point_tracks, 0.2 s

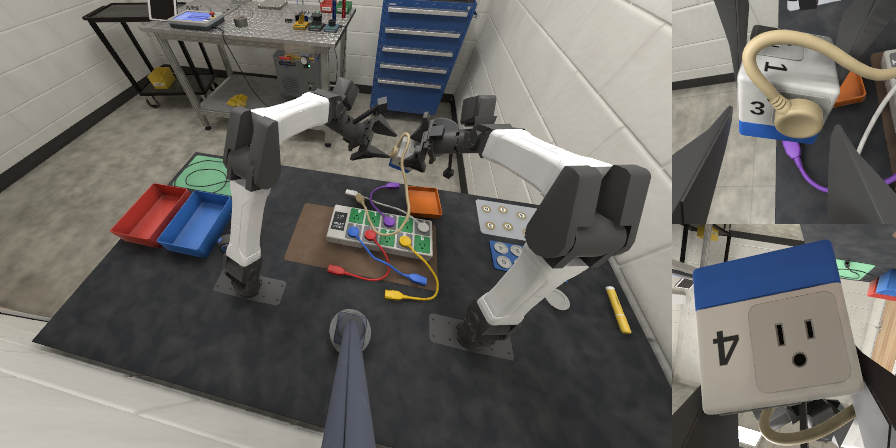R 211 -214 676, -82 -15 55, -29 94 -18, 71. L 159 -233 659, 83 34 45, -31 94 -14, 68. Camera 633, 0 -56 -83
0: (448.7, 151.0, 0.609)
1: (408.4, 138.9, 0.684)
2: (401.3, 165.6, 0.667)
10: (357.4, 121.8, 0.605)
11: (385.0, 157.4, 0.653)
12: (393.2, 130.6, 0.665)

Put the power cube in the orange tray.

0: (456.5, 154.7, 0.611)
1: (414.8, 144.8, 0.687)
2: (409.1, 168.9, 0.669)
10: (349.0, 118.3, 0.603)
11: (376.9, 155.1, 0.651)
12: (385.7, 127.0, 0.665)
